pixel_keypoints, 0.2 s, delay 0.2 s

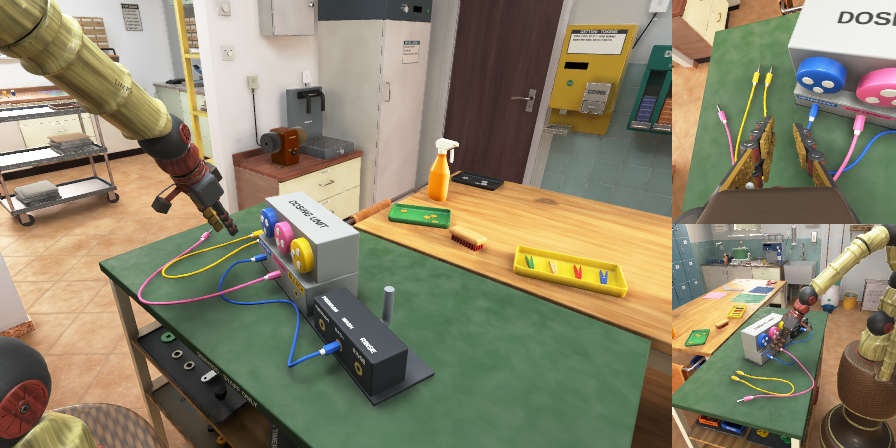R -254 1 901, 15 55 82, 77 46 -45, 28. Base. Camera 531, 1 -90 -43

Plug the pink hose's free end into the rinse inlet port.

R357425602365472582380479591 B500500500
